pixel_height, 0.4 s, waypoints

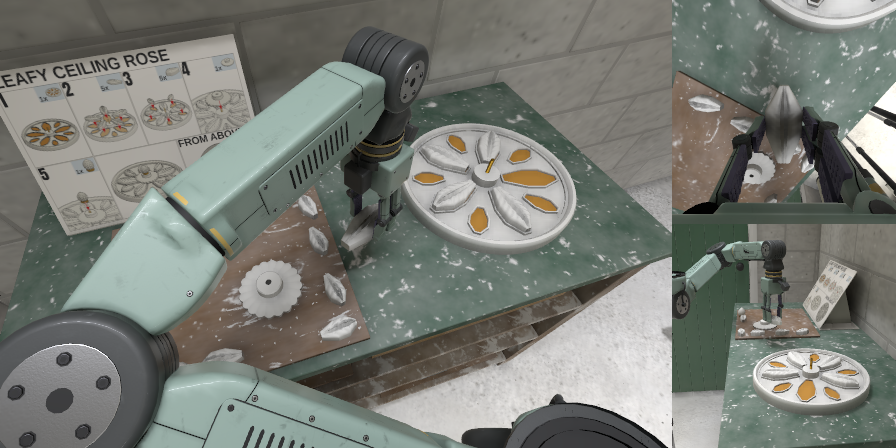R 45 434 337, 0 100 0, 74 0 -67, 45. Base. Camera 553, -2 80 59, 100 2 0

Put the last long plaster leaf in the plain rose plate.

R448184118500539500491 B500500500
